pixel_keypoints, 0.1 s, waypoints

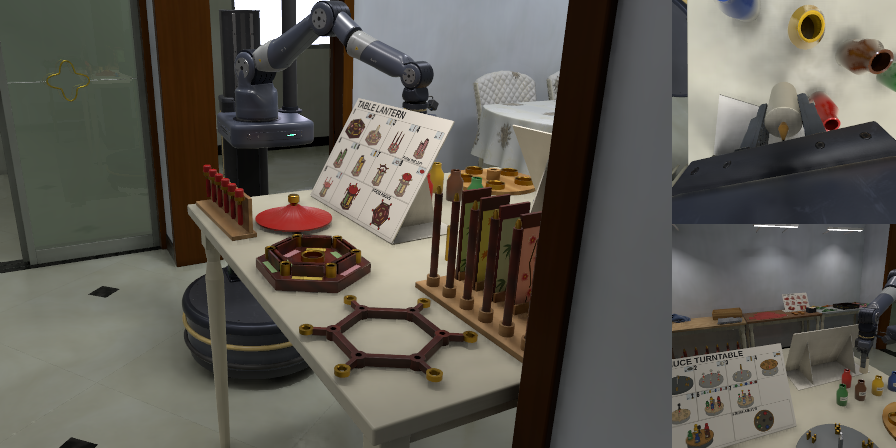R 213 -185 1667, -1 94 33, 90 15 -41, 37. Base. Camera 483, 1 -94 -33

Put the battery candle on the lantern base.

R579292484568358484585360486 B500500500
